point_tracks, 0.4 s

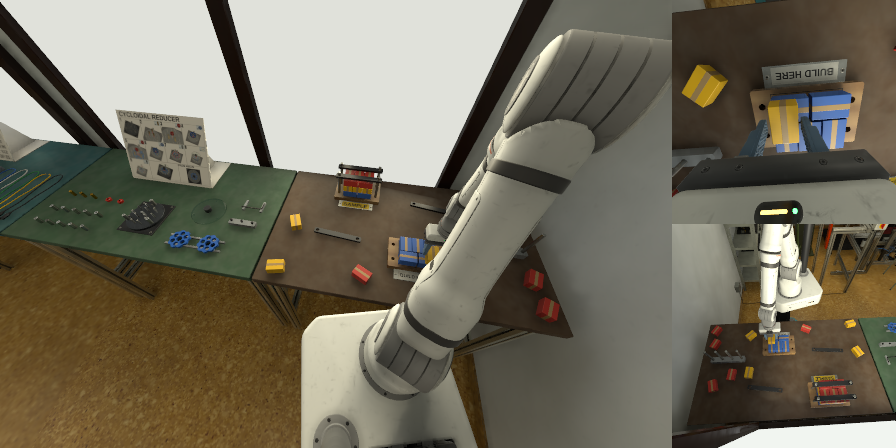R 331 96 755, 0 61 79, -98 -14 11, 47. Base. Camera 742, 0 -61 -79
0: (447.2, 230.6, 0.659)
1: (443.5, 252.9, 0.751)
2: (422.9, 249.8, 0.758)
base: (0.000, 0.000, 0.000)

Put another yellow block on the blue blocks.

0: (477.8, 235.4, 0.610)
1: (472.7, 254.6, 0.710)
2: (444.3, 259.4, 0.700)
base: (0.000, 0.000, 0.001)
